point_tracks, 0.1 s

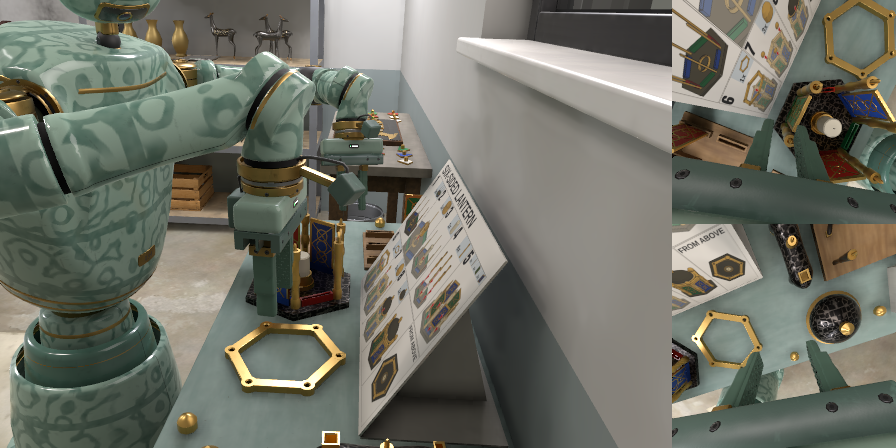R -68 74 588, -2 93 38, -18 37 -91, 52. L 31 -38 990, 2 100 9, -99 3 -16, 25. Base. Camera 516, 3 -92 -38
0: (271.6, 187.4, 0.542)
1: (283.4, 274.6, 0.621)
2: (264.6, 305.9, 0.555)
10: (350.3, 138.8, 0.980)
11: (339.5, 203.4, 0.987)
12: (363.2, 202.7, 0.994)
base: (0.000, 0.000, 0.000)

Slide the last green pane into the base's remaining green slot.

0: (272.0, 187.5, 0.543)
1: (283.7, 274.7, 0.621)
2: (265.0, 306.0, 0.555)
10: (362.4, 131.4, 1.016)
11: (357.6, 194.4, 1.021)
12: (378.1, 191.9, 1.038)
